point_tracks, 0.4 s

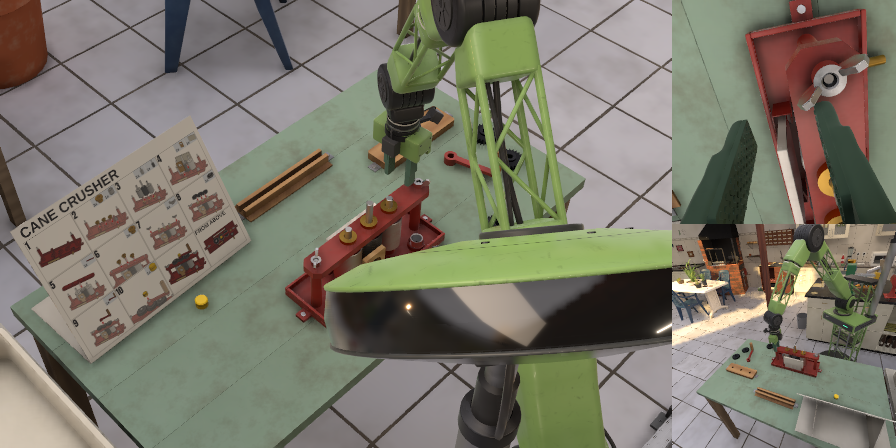R 129 -95 1898, 0 67 74, 75 49 -45, 40. Base. Camera 1499, 1 -67 -74
0: (401.4, 132.0, 1.809)
1: (386.8, 169.3, 1.911)
2: (410.1, 183.2, 1.884)
base: (0.000, 0.000, 0.000)

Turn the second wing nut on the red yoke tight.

0: (412.5, 123.0, 1.828)
1: (396.2, 161.3, 1.928)
2: (421.2, 173.0, 1.905)
